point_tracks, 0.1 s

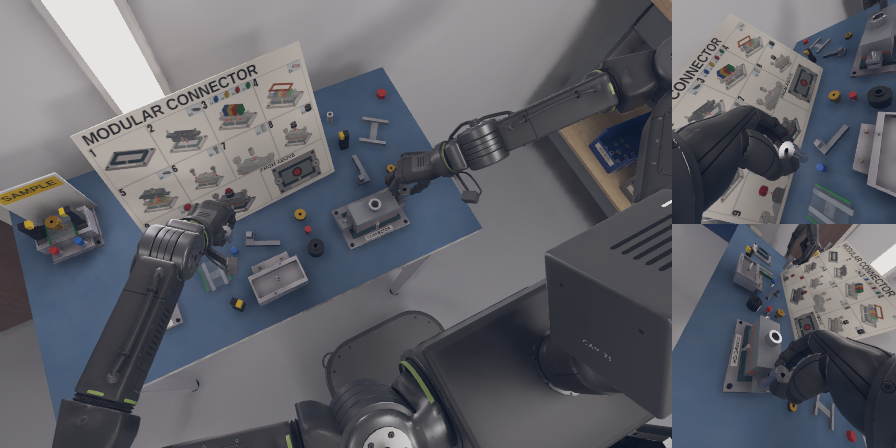R 141 -69 854, -4 34 94, -100 -9 -1, 17, tips 12 24 104, 20 54 105, 5 55 105, -9 36 47, -18 35 43. L -207 15 774, -5 36 93, -18 92 -36, 18, tips 13 -23 104, 20 -54 105, 5 -53 105, -9 -35 47, -18 -35 43. Base. Camera 1711, 4 -35 -94
0: (416.8, 161.5, 0.741)
1: (412.8, 190.4, 0.854)
2: (394.7, 188.8, 0.853)
3: (0.012, 0.024, 0.104)
4: (0.020, 0.054, 0.105)
5: (0.005, 0.055, 0.105)
6: (-0.009, 0.036, 0.047)
7: (-0.018, 0.035, 0.043)
10: (208.7, 205.8, 0.662)
11: (221.0, 240.6, 0.767)
12: (226.6, 221.9, 0.780)
13: (0.013, -0.023, 0.104)
14: (0.020, -0.054, 0.105)
15: (0.005, -0.053, 0.105)
16: (-0.009, -0.035, 0.047)
17: (-0.018, -0.035, 0.043)
base: (0.000, 0.000, 0.000)

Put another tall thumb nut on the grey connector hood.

0: (416.9, 161.4, 0.741)
1: (409.3, 190.0, 0.854)
2: (398.4, 189.0, 0.853)
3: (0.013, 0.037, 0.100)
4: (0.019, 0.049, 0.103)
5: (0.005, 0.047, 0.101)
7: (-0.018, 0.034, 0.043)
10: (251.4, 197.6, 0.669)
11: (259.6, 229.5, 0.777)
12: (262.1, 218.2, 0.786)
13: (0.015, -0.037, 0.100)
14: (0.019, -0.046, 0.103)
15: (0.005, -0.048, 0.103)
16: (-0.009, -0.036, 0.047)
